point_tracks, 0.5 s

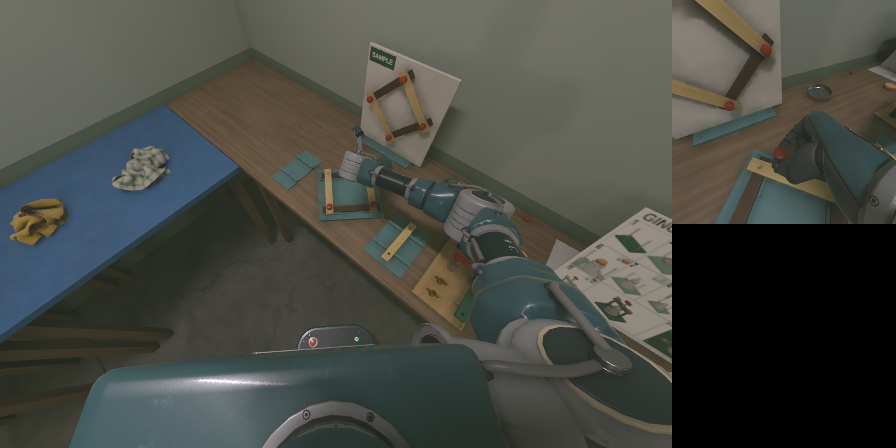R 141 -202 812, -6 -13 99, 100 -5 6, 7, tips 16 32 124, 15 63 126, 7 44 65, -10 42 58, -22 41 53. Base. Head -4 62. Camera 727, 0 -47 -88
0: (382.9, 162.6, 0.693)
1: (370.1, 167.3, 0.811)
2: (377.6, 167.0, 0.812)
3: (0.016, 0.032, 0.124)
4: (0.015, 0.063, 0.126)
5: (0.007, 0.044, 0.065)
6: (-0.010, 0.042, 0.058)
7: (-0.022, 0.041, 0.053)
base: (0.000, 0.000, 0.000)
head: (-0.062, 1.082)

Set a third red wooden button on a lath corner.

0: (378.6, 165.1, 0.720)
1: (367.7, 169.2, 0.838)
2: (373.0, 169.0, 0.839)
3: (0.016, 0.037, 0.123)
4: (0.016, 0.058, 0.125)
5: (0.007, 0.044, 0.066)
6: (-0.011, 0.042, 0.058)
